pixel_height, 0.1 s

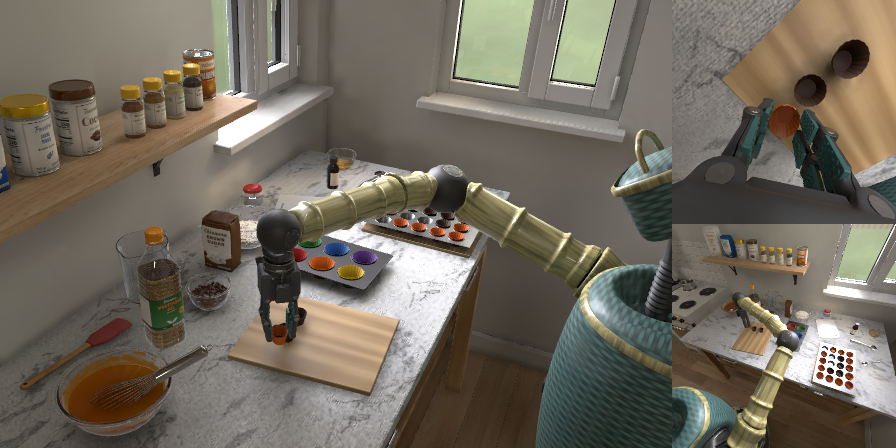R -89 830 1059, 0 100 -1, 96 1 27, 37. Base. Camera 913, 2 48 88, 100 -4 0

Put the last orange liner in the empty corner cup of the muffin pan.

R291305098500500500497 B500500500
